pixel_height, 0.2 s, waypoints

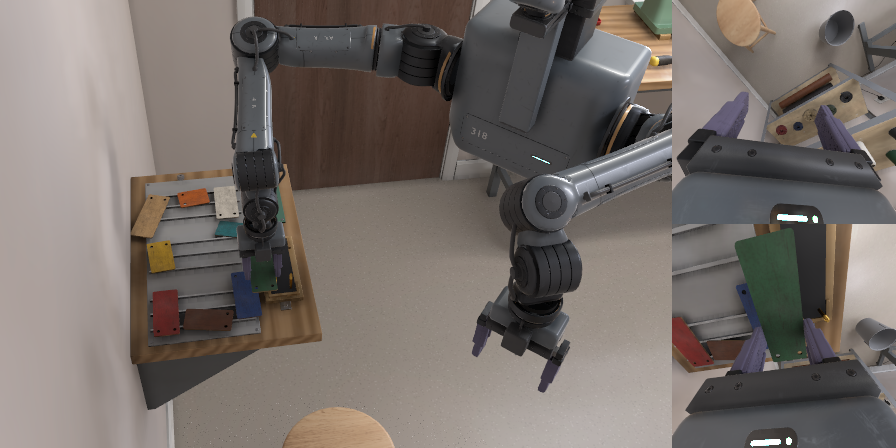R -101 1251 1092, 0 100 0, 98 0 18, 53. L 299 918 640, 0 100 0, 83 0 -56, 94. Base. Camera 1331, 3 71 70, 100 -5 0

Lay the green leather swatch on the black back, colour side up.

R256274081500500500496 L511361412 B500500500
